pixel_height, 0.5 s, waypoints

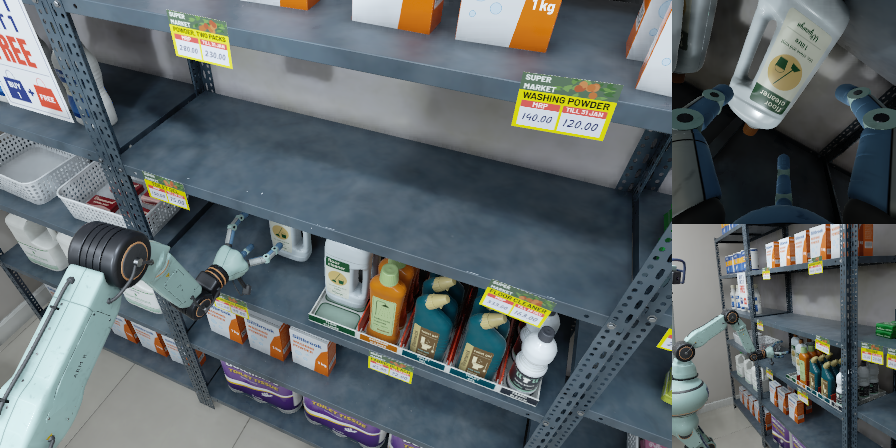R -215 928 926, 52 0 85, -85 0 52, 124, tips 0 -70 147, 61 35 146, -61 35 146. Base. Camera 1071, 0 69 72, 100 0 0

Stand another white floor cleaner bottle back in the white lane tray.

R277215142501500500499i500500500m500500500 B500500500
